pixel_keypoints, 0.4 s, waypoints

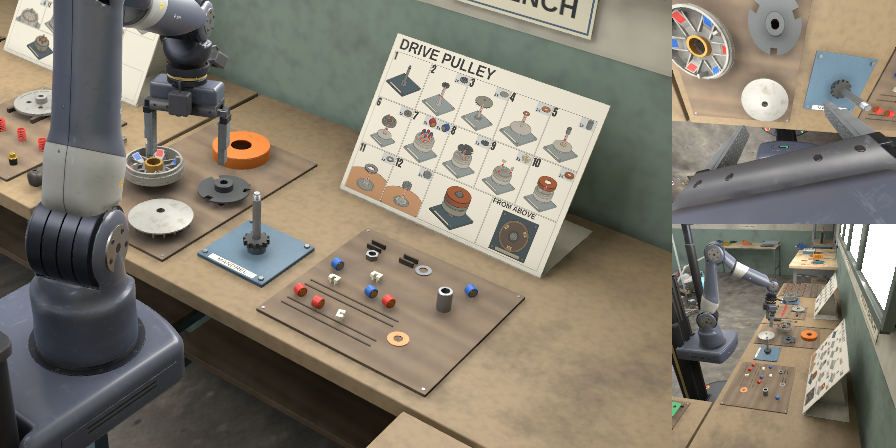R -244 -119 1731, -7 89 44, 98 15 -16, 110. Base. Camera 1000, 5 -84 -54

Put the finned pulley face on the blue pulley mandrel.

R328325519297409527366433521 B500500500
